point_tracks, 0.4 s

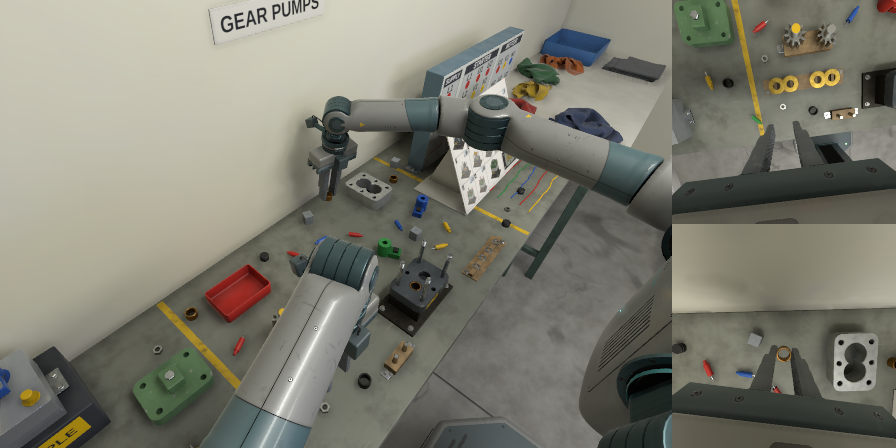R -24 -89 1097, -11 65 75, 78 -42 47, 26. L -4 243 623, -4 72 69, 66 -50 57, 34. Base. Camera 777, 4 -72 -69
0: (331.2, 159.8, 1.007)
1: (320.5, 195.0, 1.087)
2: (332.9, 189.0, 1.108)
10: (336.1, 333.2, 0.540)
11: (343.4, 360.2, 0.638)
12: (321.7, 383.9, 0.608)
base: (0.000, 0.000, 0.000)

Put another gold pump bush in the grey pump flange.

0: (355.4, 151.1, 0.912)
1: (345.7, 189.0, 0.997)
2: (351.3, 186.1, 1.007)
10: (336.3, 333.2, 0.540)
11: (343.5, 360.2, 0.638)
12: (321.8, 383.9, 0.607)
